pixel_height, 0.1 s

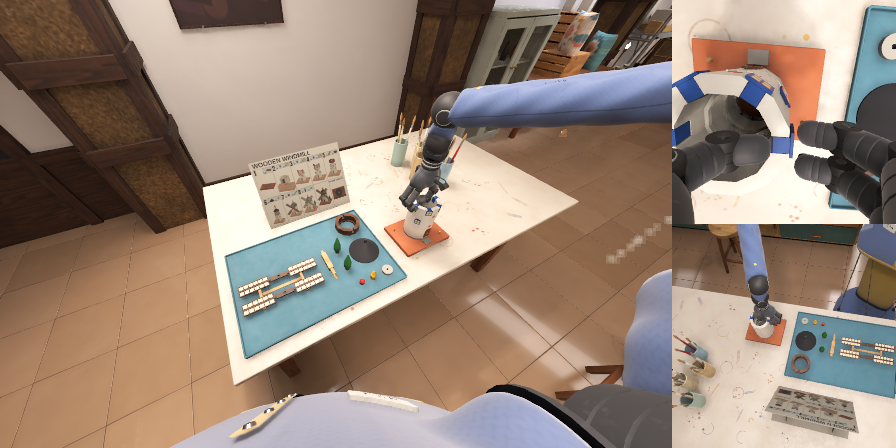R 310 593 643, 0 100 1, -89 1 -46, 19, tips 0 -22 159, 15 20 160, -15 20 160. Base. Head -3 47. Camera 784, 0 74 68, 100 0 0

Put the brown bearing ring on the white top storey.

R416203201500500500501t500498500i500502500m500502500 E501500
